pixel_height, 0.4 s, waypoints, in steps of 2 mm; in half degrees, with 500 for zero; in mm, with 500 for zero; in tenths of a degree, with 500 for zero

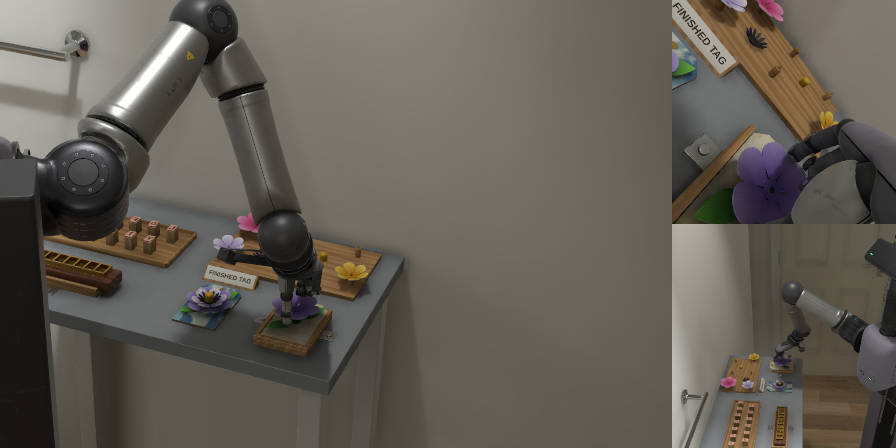R -11 914 1405, 0 100 0, 33 0 94, 37, tips 13 6 105, 12 73 105, 5 37 56, -8 35 50. Base. Camera 1753, 3 48 88, 100 -5 0

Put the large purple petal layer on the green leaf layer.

R294311415500500500485t500505500i500495500m500500500r500500500 B500500500
